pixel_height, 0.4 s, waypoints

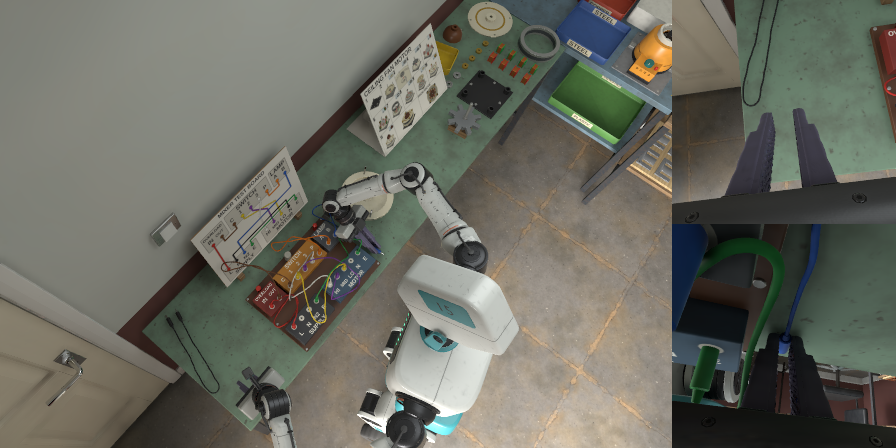R 222 1808 670, 62 69 -37, 51 0 86, 11. L -183 1613 190, -40 86 32, 63 0 78, 20. Base. Camera 1825, 4 92 39, 100 -5 0

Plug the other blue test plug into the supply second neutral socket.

R372240151521498546489 L244380211 B500500500
